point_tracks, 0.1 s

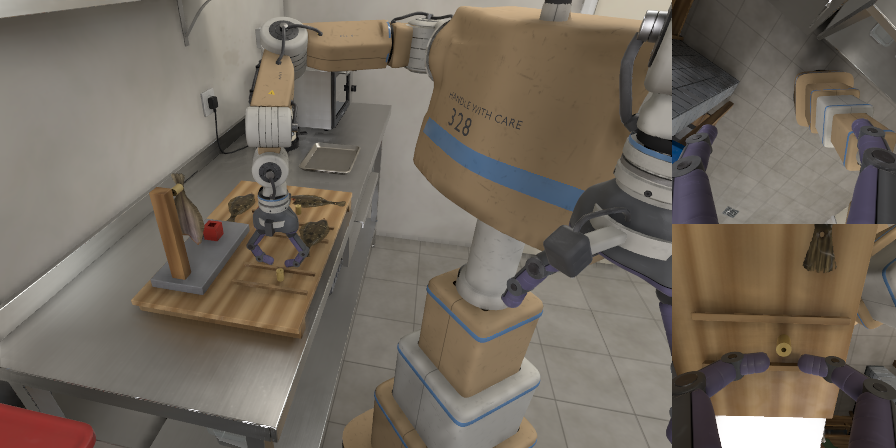R -122 89 873, -1 84 54, 98 13 -18, 24, tips 0 -21 130, 0 20 131. L 201 103 329, 0 84 54, -45 -49 75, 126, tips 0 75 146, 0 -74 147. Base. Camera 1531, 1 -84 -54
0: (274.2, 217.1, 0.808)
1: (268.8, 263.0, 0.877)
2: (288.2, 265.9, 0.869)
3: (0.000, -0.021, 0.130)
4: (0.000, 0.020, 0.131)
10: (646.8, 226.2, 0.263)
11: (513.9, 294.1, 0.383)
12: (682.5, 428.4, 0.274)
13: (0.000, 0.075, 0.146)
14: (0.000, -0.074, 0.147)
base: (0.000, 0.000, 0.000)

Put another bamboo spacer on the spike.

0: (274.5, 218.7, 0.811)
1: (269.0, 264.3, 0.880)
2: (288.3, 267.2, 0.872)
4: (0.000, 0.020, 0.130)
10: (646.9, 226.3, 0.263)
11: (513.9, 294.3, 0.383)
12: (682.7, 428.6, 0.274)
